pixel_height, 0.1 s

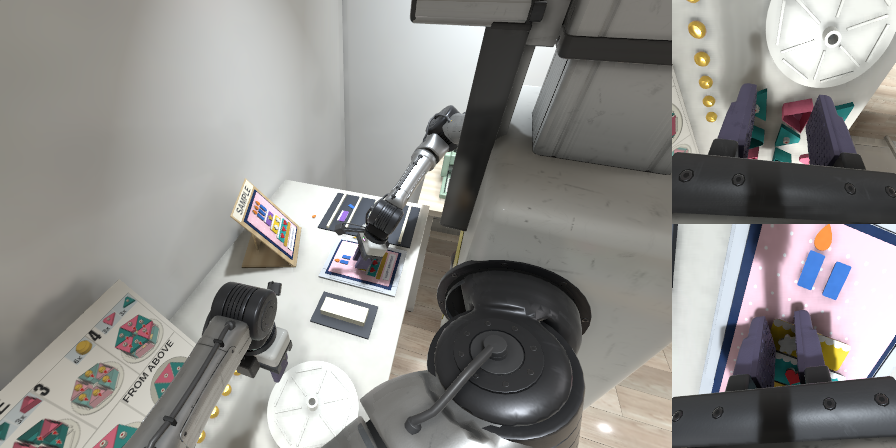R 47 729 645, -37 93 -7, -17 0 99, 20. L -147 579 270, 0 100 0, 94 0 -34, 44. Base. Camera 763, -2 67 74, 100 4 0

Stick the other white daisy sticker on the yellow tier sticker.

R360255050500501498500 L266363184 B500500500
